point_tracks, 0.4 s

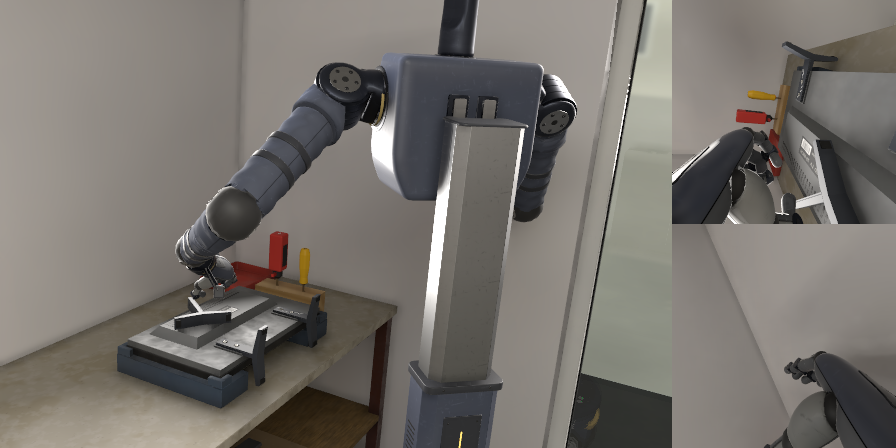R 142 -338 1816, -94 30 17, -3 -54 84, 96, tips 15 -12 123, 21 106 124, 4 106 125, -13 107 122, -28 104 102. L -301 165 1684, -43 62 66, -72 21 -66, 20, tips 17 -22 106, 17 -72 108, 7 -43 74, -10 -40 66, -21 -39 59. Base. Camera 794, 7 -96 -27
0: (435.4, 75.7, 1.797)
1: (392.5, 100.3, 1.768)
2: (388.4, 82.8, 1.865)
3: (0.015, -0.012, 0.123)
4: (0.021, 0.106, 0.124)
5: (0.004, 0.106, 0.125)
6: (-0.013, 0.107, 0.122)
7: (-0.028, 0.104, 0.102)
10: (224.8, 263.1, 1.605)
11: (201.4, 294.6, 1.671)
12: (215.5, 290.1, 1.697)
13: (0.017, -0.022, 0.106)
14: (0.017, -0.072, 0.108)
15: (0.007, -0.043, 0.074)
16: (-0.010, -0.040, 0.066)
17: (-0.021, -0.039, 0.059)
base: (0.000, 0.000, 0.000)

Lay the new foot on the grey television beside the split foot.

0: (435.5, 75.8, 1.797)
1: (392.6, 100.4, 1.768)
2: (388.5, 82.8, 1.865)
10: (238.3, 266.6, 1.611)
11: (207.3, 295.4, 1.667)
12: (218.5, 289.1, 1.699)
15: (0.007, -0.043, 0.073)
16: (-0.010, -0.040, 0.065)
